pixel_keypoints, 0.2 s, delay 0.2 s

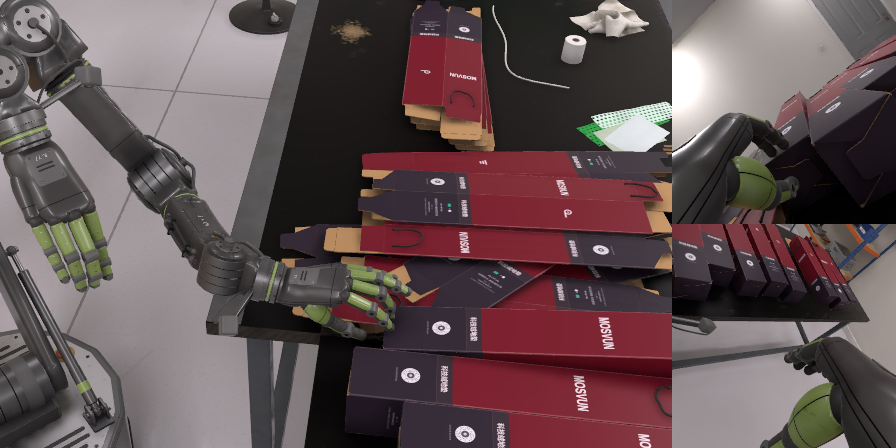R -316 28 1042, -4 75 65, 64 52 -57, 96, tips 15 -12 123, 21 106 124, 4 106 125, -13 107 122, -28 104 102. L 40 154 1230, 63 64 43, -76 42 50, 35, tips 15 -39 125, 22 -88 126, 2 -89 125, -15 -127 112, -33 -115 95. Camera 1768, 4 -76 -65

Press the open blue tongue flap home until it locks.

R227416500223496500266571500 L459559486498647488525629490t500500500i498494499m500505499r500500500l499499499
